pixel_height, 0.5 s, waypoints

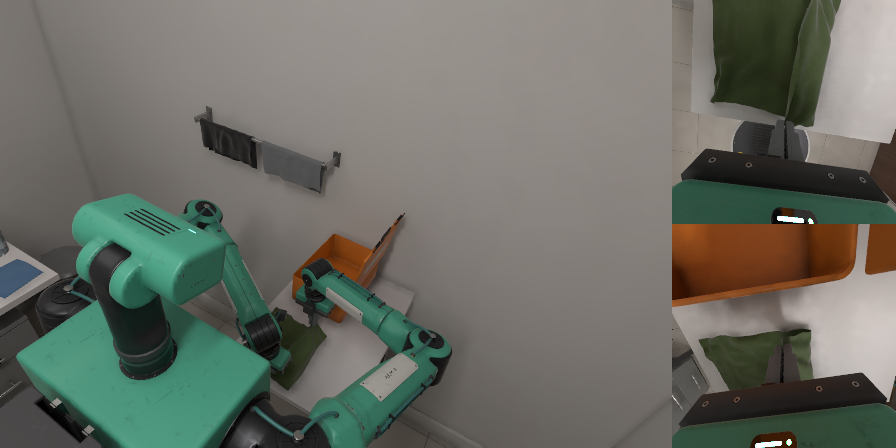R 31 998 788, 1 100 0, 88 -1 -47, 2. L -73 992 614, 9 98 18, 88 0 -48, 2. Base. Camera 1063, 6 61 79, 99 -10 0

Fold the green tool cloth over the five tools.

R311324039501500501502 L271373038500501500502 B500500500
